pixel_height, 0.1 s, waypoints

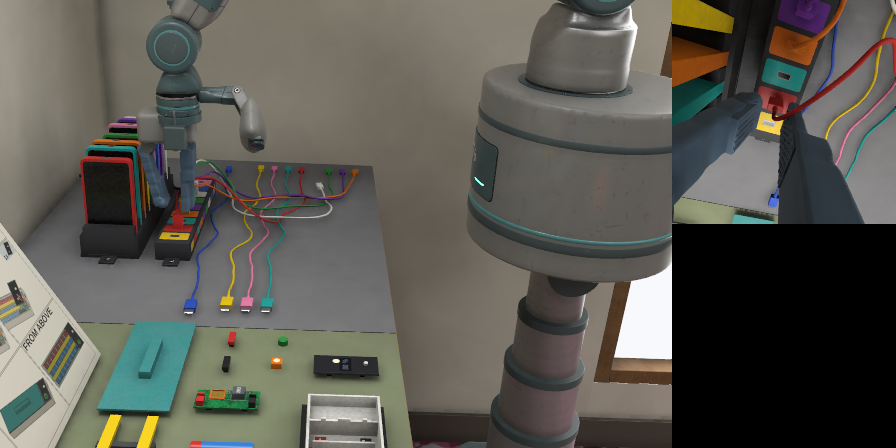R -222 463 1111, 1 100 -1, 100 -1 2, 22. Base. Camera 539, 2 40 91, 100 -4 0

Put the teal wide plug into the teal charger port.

R187182114507542493500 B500501499
